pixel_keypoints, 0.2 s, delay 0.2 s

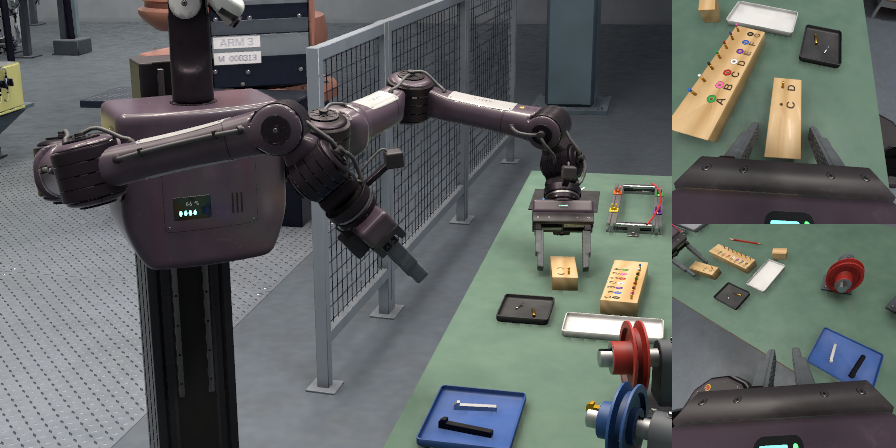R 109 64 1582, 64 65 40, 32 25 -91, 23. L 417 72 2056, -8 90 -42, -99 -2 15, 70. Camera 1526, -3 -96 -28

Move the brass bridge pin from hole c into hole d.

R522483500 L724430502699515502749516502
